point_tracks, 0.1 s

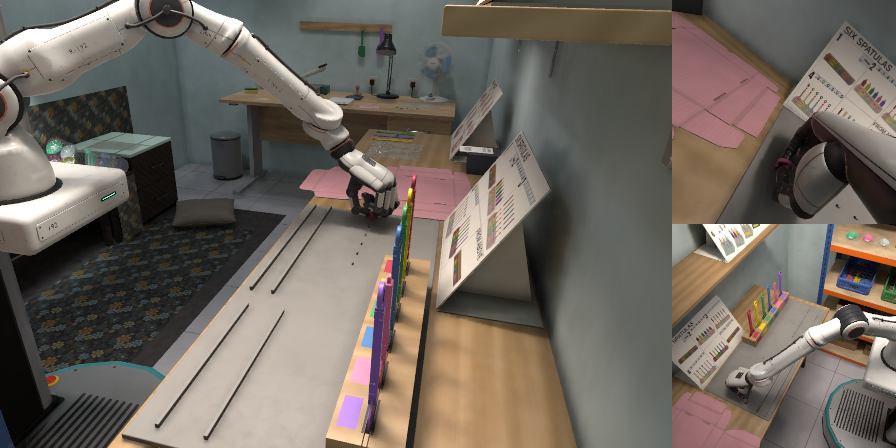R 95 -14 1235, -3 90 43, 97 13 -21, 0, tips 24 53 155, 26 79 157, 9 62 105, -14 57 94, -30 55 85. Base. Camera 1315, 3 -91 -42
0: (373.8, 174.7, 1.184)
1: (367.2, 217.2, 1.237)
2: (374.7, 218.1, 1.233)
3: (0.024, 0.053, 0.155)
4: (0.026, 0.079, 0.157)
5: (0.009, 0.062, 0.105)
6: (-0.014, 0.057, 0.094)
7: (-0.030, 0.055, 0.085)
base: (0.000, 0.000, 0.000)

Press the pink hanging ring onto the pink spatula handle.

0: (373.6, 175.2, 1.184)
1: (367.0, 217.7, 1.237)
2: (374.6, 218.6, 1.233)
3: (0.024, 0.054, 0.155)
4: (0.026, 0.077, 0.156)
7: (-0.030, 0.056, 0.085)
